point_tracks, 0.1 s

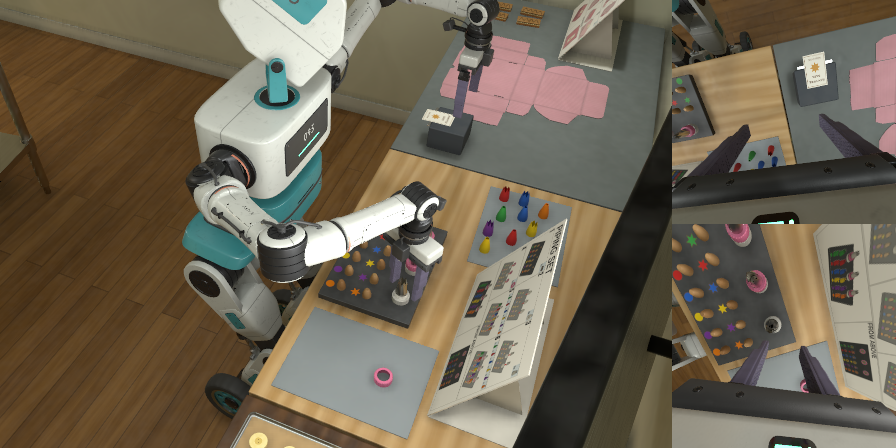R 156 137 1414, -2 70 71, 65 55 -52, 57. L 356 -340 1735, -2 70 71, 44 -63 64, 128. Base. Camera 1223, 2 -70 -71
0: (410.4, 248.1, 1.328)
1: (392.7, 274.0, 1.434)
2: (417.3, 294.8, 1.394)
10: (472.6, 59.9, 1.650)
11: (473.1, 85.4, 1.782)
12: (456.3, 112.8, 1.688)
base: (0.000, 0.000, 0.000)

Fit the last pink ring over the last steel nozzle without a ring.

0: (406.6, 262.5, 1.300)
1: (386.9, 289.4, 1.403)
2: (415.7, 307.8, 1.369)
10: (472.5, 59.9, 1.650)
11: (473.1, 85.4, 1.782)
12: (456.2, 112.8, 1.688)
